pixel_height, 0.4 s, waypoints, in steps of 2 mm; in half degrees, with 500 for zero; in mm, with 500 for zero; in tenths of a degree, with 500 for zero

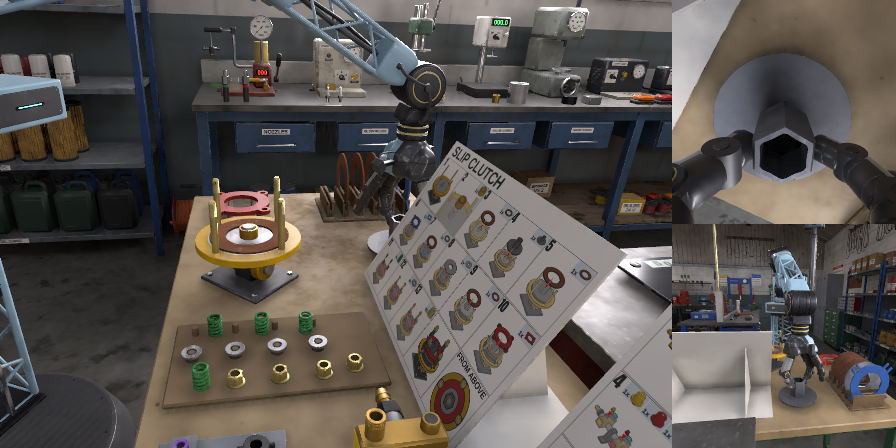R 153 398 903, -1 100 1, -65 -1 76, 39, tips 0 -33 176, 30 104 173, 0 30 178, -30 94 176. Base. Camera 1308, 2 41 91, 100 -4 0

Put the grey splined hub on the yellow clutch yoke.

R381185497500506500485t500523493i500496502m500466486r500501500 B500500500
